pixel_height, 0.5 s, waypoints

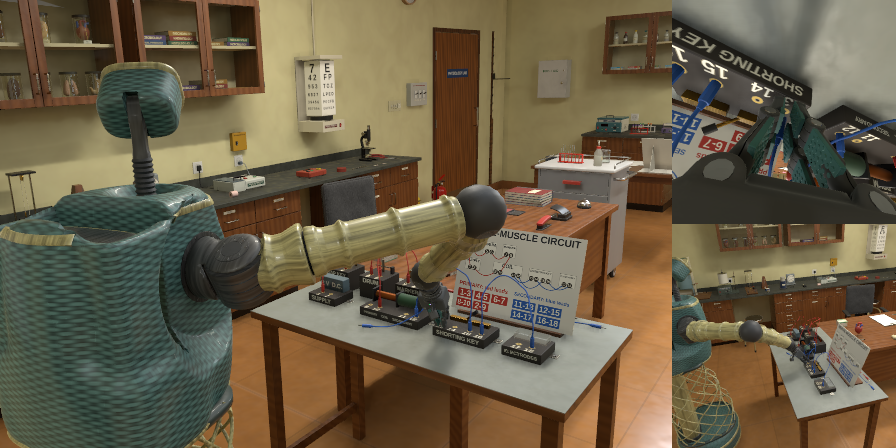R 305 752 1749, 29 80 52, -88 1 48, 10. Base. Camera 817, -1 24 97, 100 4 0

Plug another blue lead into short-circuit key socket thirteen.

R440317063478500511490 B500500500
